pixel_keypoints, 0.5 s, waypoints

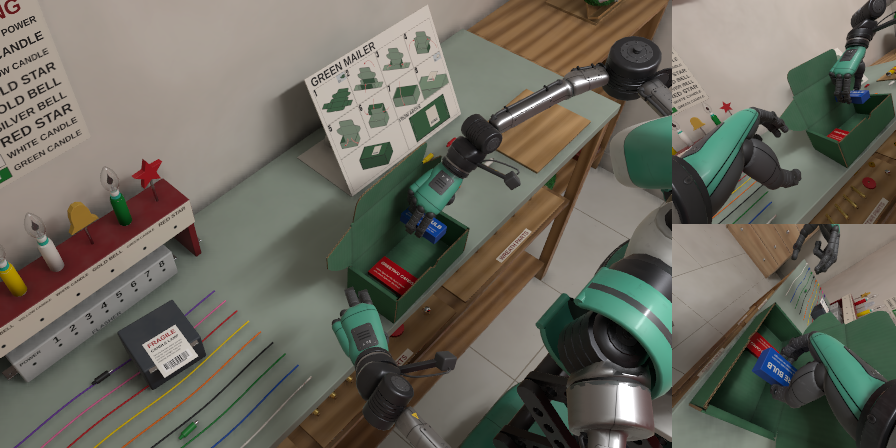R 182 -2 1337, -17 51 84, -67 56 -48, 35, tips 15 22 125, 24 72 125, 7 72 125, -10 42 56, -22 42 51. L 54 169 1129, 2 9 100, 37 93 -9, 62, tips 15 -8 124, 24 -85 126, 6 -85 125, -10 -40 66, -21 -39 60. Base. Camera 1142, 0 -64 -76

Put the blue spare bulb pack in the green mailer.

R598470534588509528577525534t501515497i499493499m500492498r500500500l500500500 L532649500t500500500i500500500m500499500r500500499l500500500 B500500500
